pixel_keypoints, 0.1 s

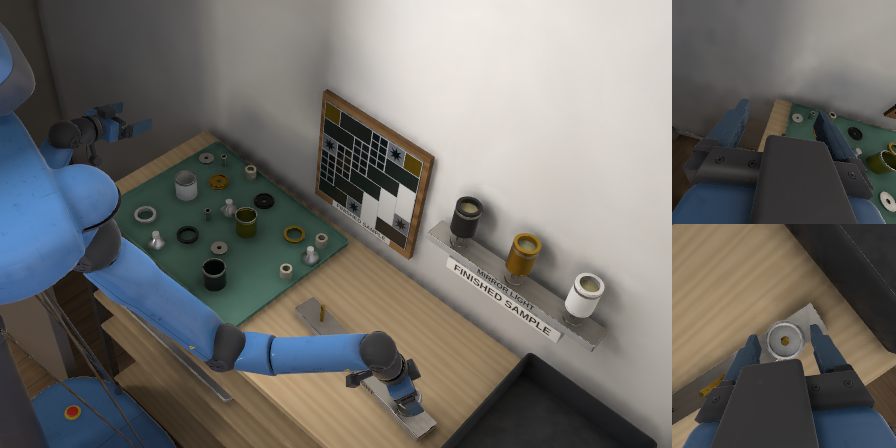R 161 371 1714, 35 54 77, 28 72 -64, 72. L -528 -280 2043, 52 -32 79, 81 46 -35, 94. Base. Camera 1573, 8 -68 -73

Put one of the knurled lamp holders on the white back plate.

R556710494565717495581771495 L263354500
